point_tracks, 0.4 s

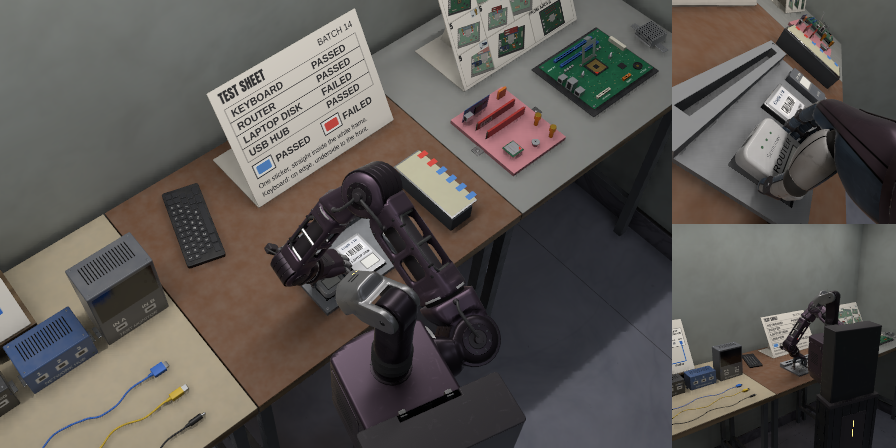R -22 111 1870, -1 50 86, 78 -54 32, 52, tips 12 7 105, 18 71 105, 3 72 105, -11 72 102, -23 68 92. Base. Camera 2430, -2 -57 -82
0: (324.5, 247.5, 1.767)
1: (311.6, 283.3, 1.859)
2: (337.5, 264.6, 1.882)
3: (0.012, 0.007, 0.105)
4: (0.018, 0.071, 0.105)
5: (0.003, 0.072, 0.105)
6: (-0.011, 0.072, 0.102)
7: (-0.023, 0.068, 0.092)
base: (0.000, 0.000, 0.000)

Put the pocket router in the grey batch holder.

0: (325.1, 248.6, 1.771)
1: (314.7, 284.0, 1.863)
2: (335.2, 269.6, 1.882)
3: (0.012, 0.025, 0.103)
4: (0.017, 0.060, 0.104)
5: (0.003, 0.067, 0.104)
6: (-0.010, 0.069, 0.102)
